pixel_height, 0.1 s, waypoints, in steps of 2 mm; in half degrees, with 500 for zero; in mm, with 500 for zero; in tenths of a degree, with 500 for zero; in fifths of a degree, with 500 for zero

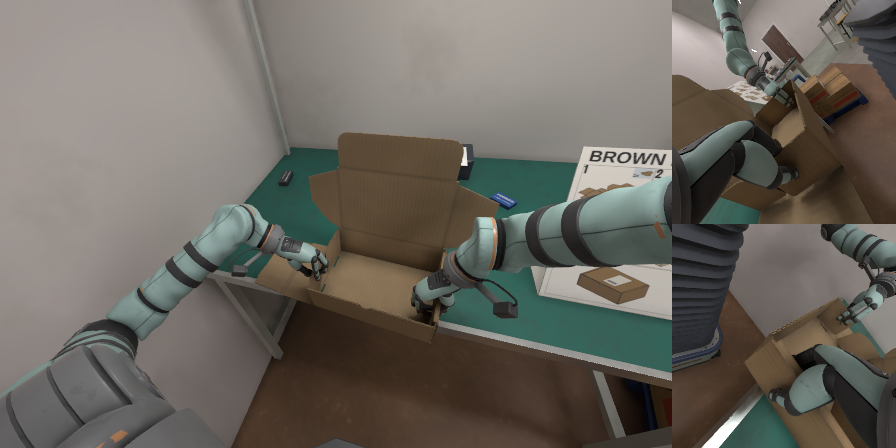R 145 497 248, 22 98 -3, -96 22 19, 4, tips 14 32 103, 20 50 104, 6 48 101. L -95 476 335, 24 97 -3, -96 24 12, 0, tips 12 -31 104, 18 -41 105, 3 -43 104. Base. Head 34 35. Camera 1312, -7 69 72, 99 11 0

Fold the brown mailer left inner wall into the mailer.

R434310407500500499496t500533479i497486494m498488494 L312280418500493500500t508461474i496527482m501511493 B500500500 E495500
